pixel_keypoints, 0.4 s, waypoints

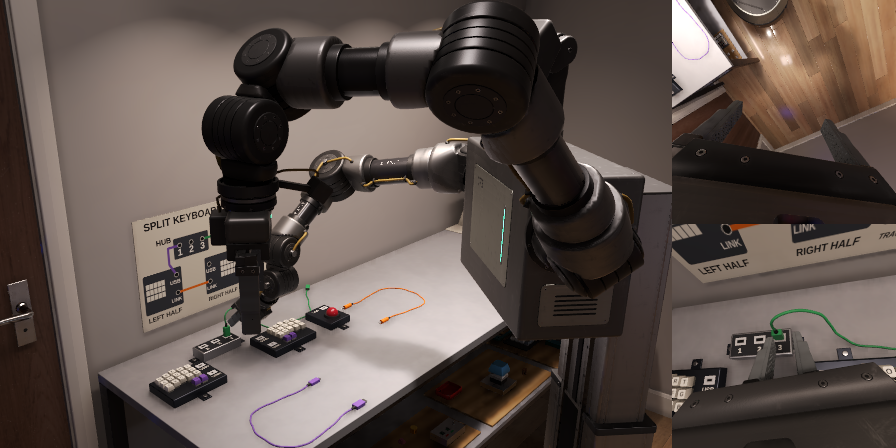R -256 247 1650, -58 53 62, 59 -25 77, 25. L -100 93 768, 1 95 31, 7 30 -95, 110. Base. Camera 816, 0 -95 -30

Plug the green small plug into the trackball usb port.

R436556548414616522420603531 L414470501416647501421581501 B500500500
